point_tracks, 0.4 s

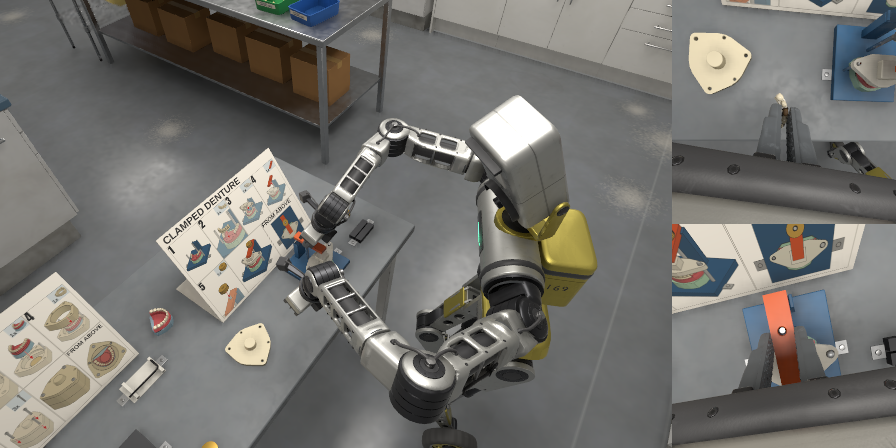R -75 47 1224, -33 41 85, 57 -63 52, 23. L -85 183 1039, -29 35 89, 70 -55 45, 8. Base. Camera 1087, -1 -64 -77
0: (321.5, 222.1, 1.122)
1: (304.3, 244.3, 1.213)
2: (313.4, 234.5, 1.236)
10: (312.0, 287.5, 0.932)
11: (304.1, 294.7, 1.045)
12: (295.7, 301.9, 1.033)
base: (0.000, 0.000, 0.000)

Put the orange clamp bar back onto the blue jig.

0: (321.7, 227.4, 1.139)
1: (307.1, 246.3, 1.236)
2: (311.3, 241.7, 1.246)
10: (311.9, 287.7, 0.932)
11: (303.0, 295.7, 1.043)
12: (296.8, 300.9, 1.034)
